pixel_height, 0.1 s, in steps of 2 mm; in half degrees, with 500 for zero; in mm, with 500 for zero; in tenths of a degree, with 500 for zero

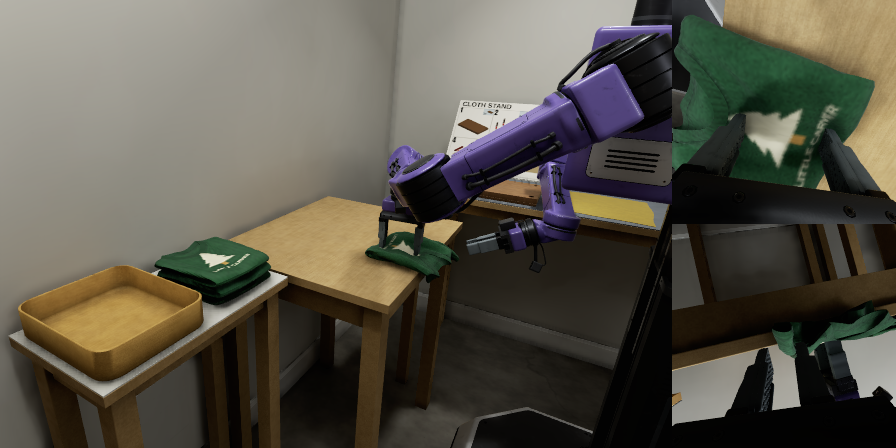R 370 411 990, -88 41 24, -29 -7 -95, 26. L 176 406 970, 0 100 0, -91 0 42, 80. Base. Camera 1149, 1 34 94, 100 -4 0

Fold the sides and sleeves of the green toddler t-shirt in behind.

R472246370479506505500 L399246371500500500501 B500500500
